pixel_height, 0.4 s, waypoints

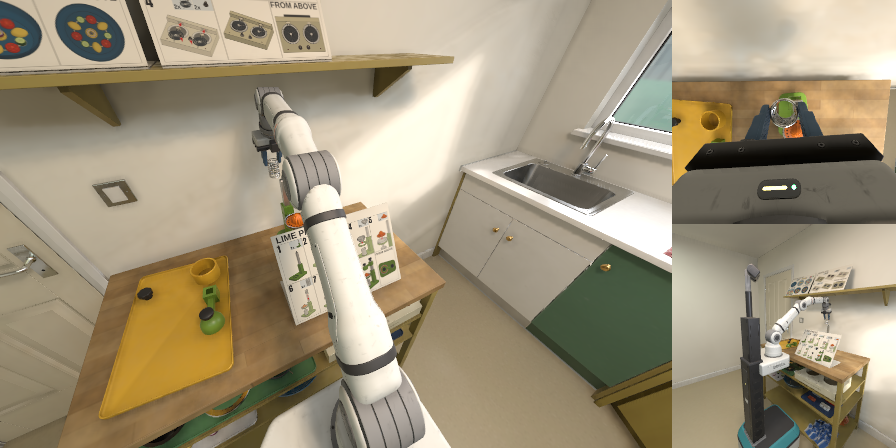R -231 350 794, -20 92 33, 85 0 52, 40. Base. Camera 726, 0 63 78, 100 0 0

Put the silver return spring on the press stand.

R279162360499500499496
